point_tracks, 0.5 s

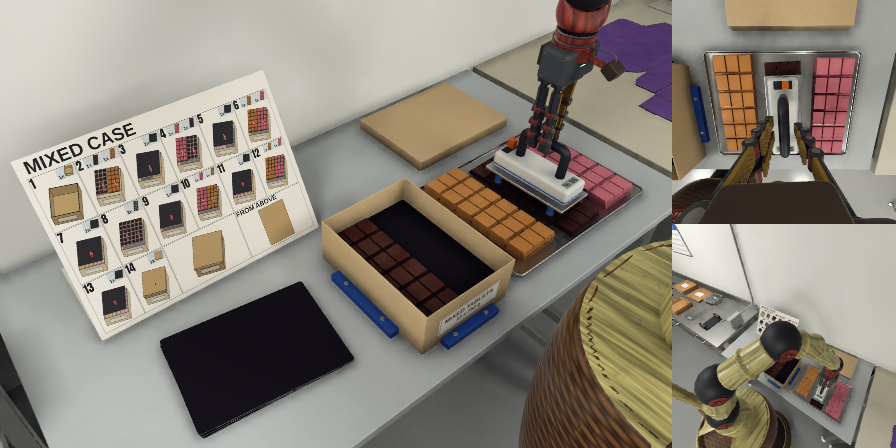R 383 -161 1083, 1 73 69, 77 -44 46, 32. Base. Camera 778, -1 -72 -69
0: (562.8, 74.8, 1.000)
1: (537.2, 139.5, 1.071)
2: (554.7, 128.8, 1.095)
base: (0.000, 0.000, 0.000)

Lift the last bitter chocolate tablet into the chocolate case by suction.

0: (530.2, 74.4, 1.040)
1: (501.2, 132.8, 1.118)
2: (518.8, 122.6, 1.142)
